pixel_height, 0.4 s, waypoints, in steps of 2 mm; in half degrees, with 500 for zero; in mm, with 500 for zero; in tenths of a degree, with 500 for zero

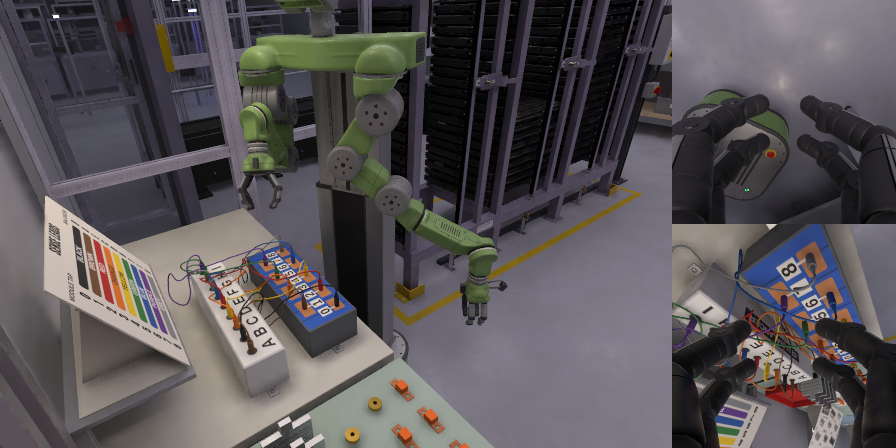R -250 510 1053, 0 91 -42, 100 0 1, 50, tips 18 -33 146, 18 33 146, -18 33 147, -18 -33 147. L 391 917 976, 1 100 0, -6 0 -100, 24, tips 18 20 146, 18 -20 147, -18 -20 147, -18 20 147. Base. Camera 1586, -3 49 87, 100 6 0

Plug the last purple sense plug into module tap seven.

done
